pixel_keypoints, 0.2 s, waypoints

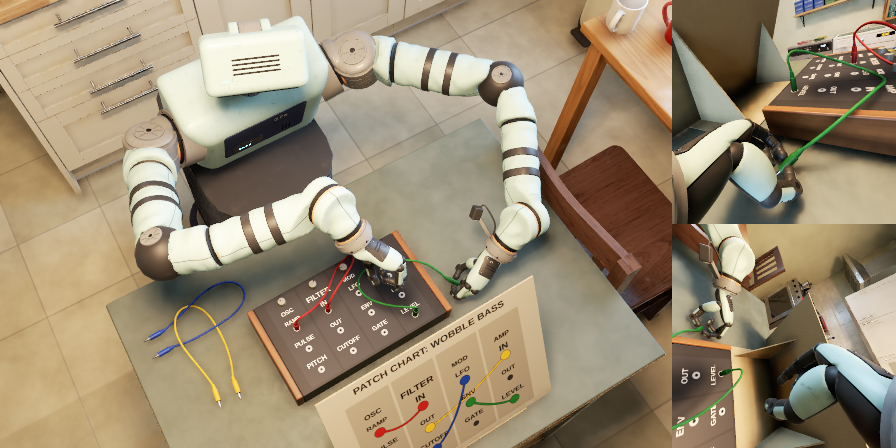R 87 105 1295, 4 68 73, 93 25 -28, 12, tips 12 22 104, 13 57 106, 5 36 62. L 239 121 1508, -49 27 83, 24 -87 42, 4, tips 15 -27 90, 16 -51 92, 5 -36 62. Base. Camera 1414, -2 -45 -89

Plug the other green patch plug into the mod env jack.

R549520500541585499556590501t500500500i500500500m500501500 L654568500616581499614593501t500500500i500505500m500500500 B500500500
